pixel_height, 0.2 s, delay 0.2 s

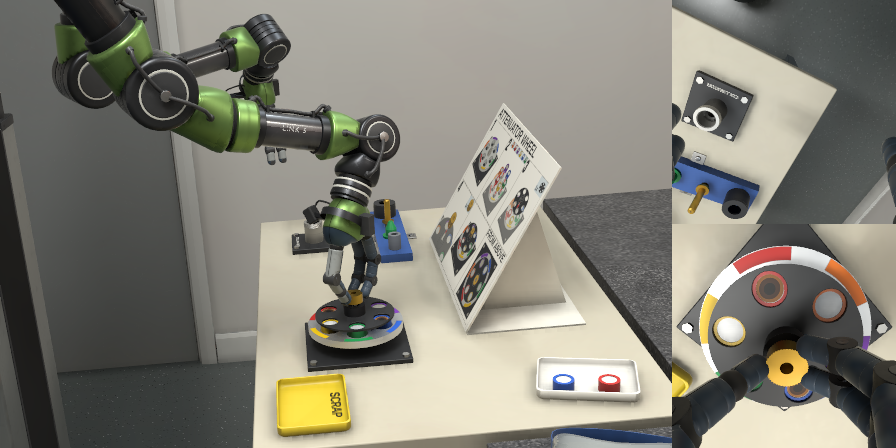R -20 652 1483, 0 100 1, 59 -1 81, 18, tips 0 -18 144, 12 17 146, -12 17 146. L -182 557 2004, 0 100 0, -40 0 92, 126, tips 0 75 145, 12 -74 147, -12 -74 147. Base. Camera 743, -2 34 94, 100 7 0

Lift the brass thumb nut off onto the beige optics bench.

R353289093499374500485t500517493i500489496m500487495 L263147186500500500500 B500500500
